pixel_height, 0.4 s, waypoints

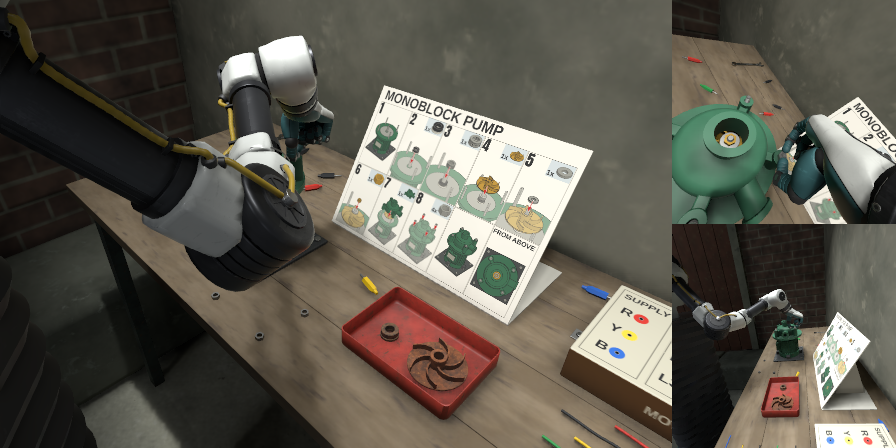R -73 400 794, -9 100 0, 26 2 97, 1, tips 18 35 105, 19 58 108, 7 44 66, -10 40 58, -21 40 53. Base. Camera 592, -1 57 82, 100 1 0

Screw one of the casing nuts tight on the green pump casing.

R296158191491600500499t500508497i501490495m500501497r499501498l500502498 B500500500
